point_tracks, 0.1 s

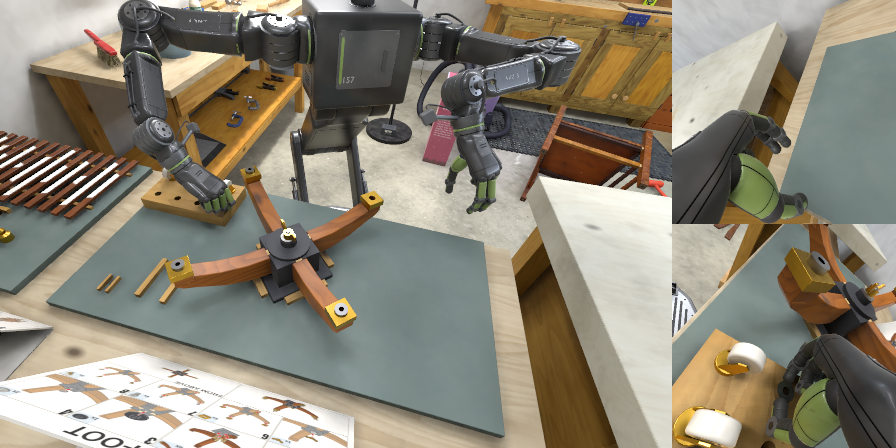R -311 -40 826, -6 69 72, 94 28 -18, 10, tips 18 29 106, 18 63 108, 6 43 74, -10 40 66, -22 39 59. L 280 -59 700, -7 69 72, -51 -64 57, 56, tips 15 -12 125, 24 -82 125, 7 -83 125, -10 -40 66, -21 -39 59. Base. Camera 1385, 7 -69 -72
0: (206.1, 171.0, 0.739)
1: (211.9, 206.3, 0.828)
2: (221.7, 209.4, 0.823)
3: (0.018, 0.029, 0.106)
4: (0.018, 0.063, 0.108)
5: (0.006, 0.043, 0.074)
6: (-0.010, 0.040, 0.066)
7: (-0.022, 0.039, 0.059)
10: (482.4, 150.4, 0.614)
11: (448.5, 186.8, 0.722)
12: (473.6, 207.0, 0.678)
13: (0.015, -0.012, 0.125)
14: (0.024, -0.082, 0.125)
15: (0.007, -0.083, 0.125)
16: (-0.010, -0.040, 0.066)
17: (-0.021, -0.039, 0.059)
base: (0.000, 0.000, 0.000)

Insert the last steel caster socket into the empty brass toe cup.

0: (205.9, 171.0, 0.739)
1: (213.2, 206.8, 0.827)
2: (219.9, 208.9, 0.824)
3: (0.018, 0.040, 0.101)
4: (0.020, 0.051, 0.101)
5: (0.006, 0.044, 0.073)
6: (-0.010, 0.040, 0.065)
7: (-0.021, 0.039, 0.059)
10: (482.3, 150.4, 0.614)
11: (448.4, 186.8, 0.721)
12: (473.5, 207.0, 0.678)
14: (0.024, -0.083, 0.125)
17: (-0.022, -0.039, 0.059)
base: (0.000, 0.000, -0.001)
